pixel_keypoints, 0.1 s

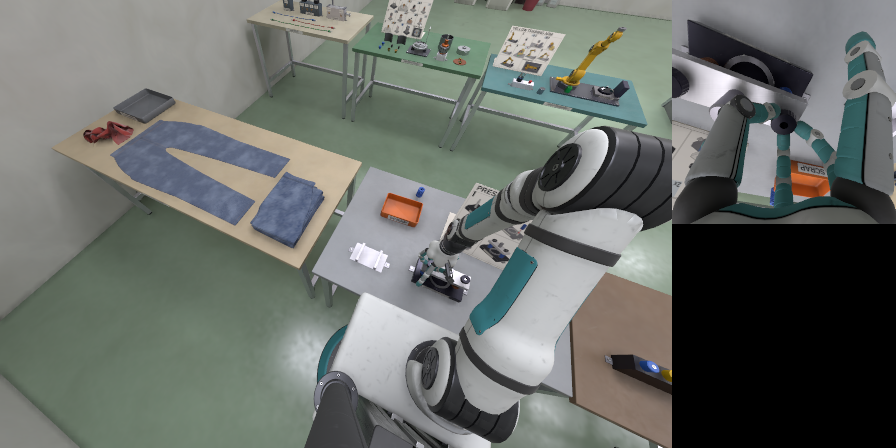R 370 155 867, 0 51 86, -53 -73 44, 27, tips 0 -21 145, 97 -32 142, 12 18 145, -14 17 146, -99 -32 140. Base. Camera 1791, 0 -51 -86

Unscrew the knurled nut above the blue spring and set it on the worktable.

R607539499598560506590555492t500510495i495502502m495492495r508493495l500500500
